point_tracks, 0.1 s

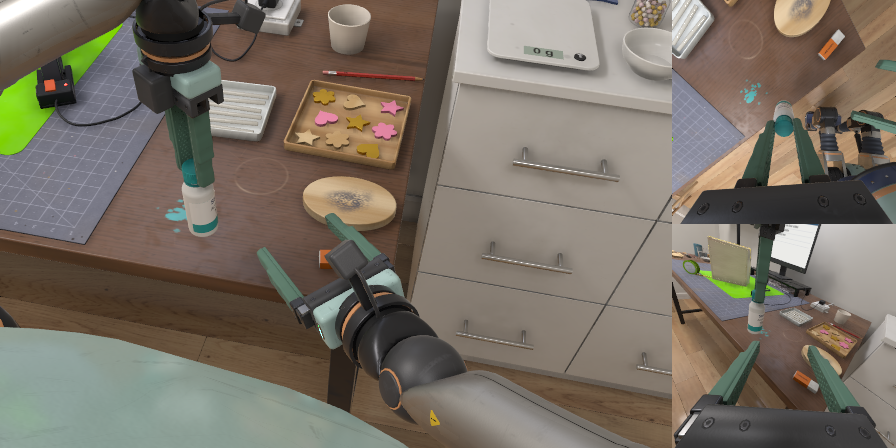R -36 19 668, -45 -44 77, 86 -45 25, 70. L -154 -63 693, -5 68 73, 71 54 -46, 25. Camera 632, 4 -68 -73
0: (355.7, 303.2, 0.575)
1: (262.5, 261.1, 0.656)
2: (337.8, 222.0, 0.679)
10: (178.9, 71.1, 0.605)
11: (206.6, 175.9, 0.682)
12: (181.1, 155.3, 0.703)

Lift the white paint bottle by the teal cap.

0: (352.0, 305.5, 0.579)
1: (261.4, 258.0, 0.659)
2: (338.1, 222.5, 0.682)
10: (194.3, 70.9, 0.603)
11: (213.1, 170.7, 0.686)
12: (203.0, 160.9, 0.696)
